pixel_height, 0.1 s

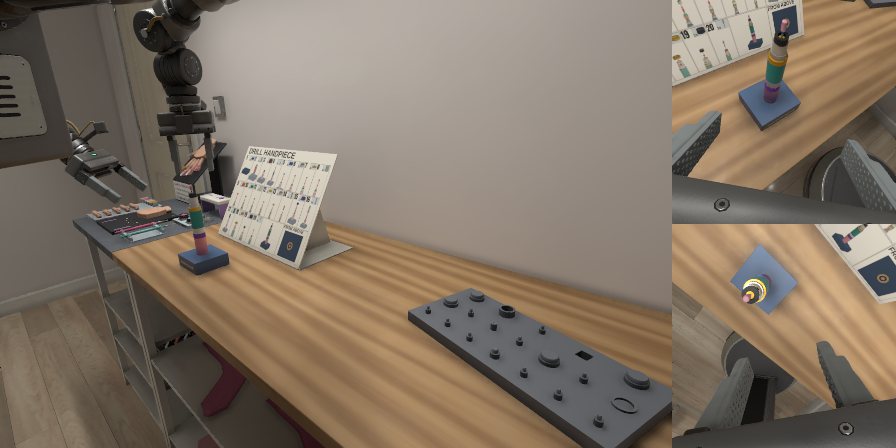R -328 126 854, 1 100 -2, 98 0 18, 59. L -506 180 883, 74 68 -1, -2 0 -100, 110. Camera 390, -2 31 95, 100 5 0

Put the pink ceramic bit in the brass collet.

R198167266501495501510 L128190210
